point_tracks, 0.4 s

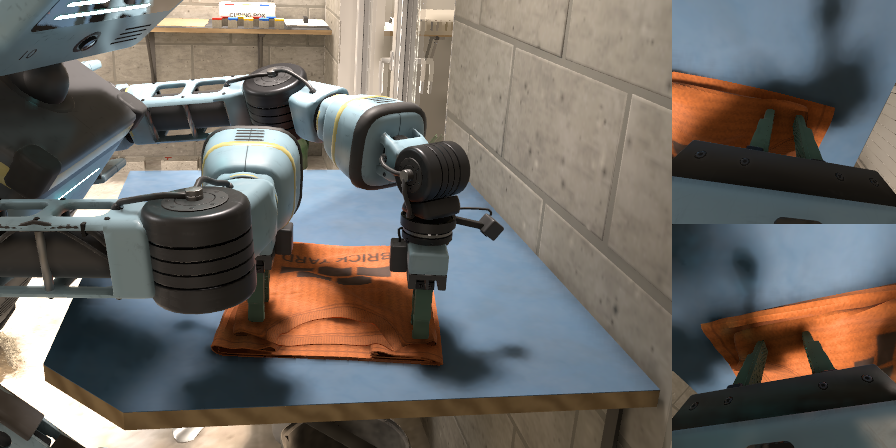R -105 107 1058, -3 94 35, 3 -35 94, 50. L 111 130 1024, -3 94 34, -5 34 -94, 28. Base. Camera 1302, 3 -94 -35
0: (257.4, 218.7, 1.016)
1: (254.9, 313.0, 1.025)
2: (261.2, 290.4, 1.090)
10: (425.8, 237.1, 0.983)
11: (420.0, 330.3, 1.002)
12: (418.1, 313.7, 1.046)
base: (0.000, 0.000, 0.000)

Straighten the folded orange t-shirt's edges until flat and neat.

0: (257.4, 218.7, 1.016)
1: (254.9, 313.0, 1.025)
2: (261.2, 290.3, 1.090)
10: (425.5, 239.7, 0.984)
11: (420.0, 332.9, 1.003)
12: (417.7, 316.1, 1.048)
